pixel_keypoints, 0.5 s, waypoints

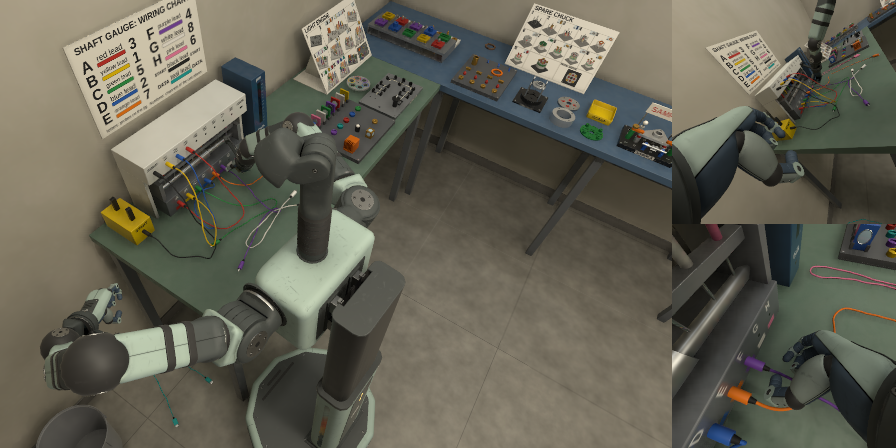R -384 -203 1636, -76 34 55, 48 -26 84, 13, tips 14 21 91, 14 58 92, 5 36 63, -8 34 56. L -518 197 1069, 13 28 95, 12 95 -30, 14, tips 14 -21 90, 14 -58 91, 6 -37 62, -8 -34 55. Base. Camera 2106, 8 -61 -79

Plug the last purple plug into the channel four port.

R426412453405450445407444446t500500500i500500500m500501500r500500500 L253611500286629501286612499t500500500i500499500m500501500r500500500 B500500500
